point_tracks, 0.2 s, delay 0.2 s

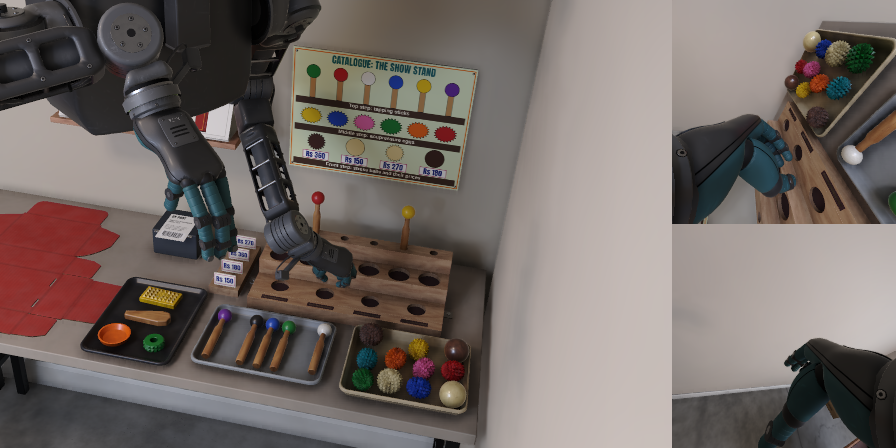R -165 -2 932, -7 84 53, 68 43 -60, 96, tips 15 -12 123, 21 106 124, 4 106 125, -13 107 122. L -8 123 1745, -6 40 92, -99 -15 0, 18, tips 15 -30 124, 24 -63 125, 6 -64 125, -10 -40 66. Base. Camera 1170, 7 -85 -53
0: (194.1, 130.5, 0.868)
1: (170.3, 201.5, 0.966)
2: (225.9, 243.0, 0.897)
3: (0.015, -0.012, 0.123)
4: (0.021, 0.106, 0.124)
5: (0.004, 0.106, 0.125)
6: (-0.013, 0.107, 0.122)
10: (334.3, 258.8, 1.635)
11: (322.8, 276.6, 1.745)
12: (339.8, 279.1, 1.745)
13: (0.015, -0.030, 0.124)
14: (0.024, -0.063, 0.125)
15: (0.006, -0.064, 0.125)
16: (-0.010, -0.040, 0.066)
base: (0.000, 0.000, 0.000)

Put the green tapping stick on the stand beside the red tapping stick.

0: (194.2, 130.5, 0.868)
1: (170.4, 201.5, 0.966)
2: (225.9, 243.0, 0.897)
10: (304.6, 262.0, 1.634)
11: (295.1, 294.3, 1.725)
12: (312.1, 297.3, 1.722)
14: (0.023, -0.063, 0.125)
15: (0.006, -0.064, 0.126)
16: (-0.010, -0.040, 0.067)
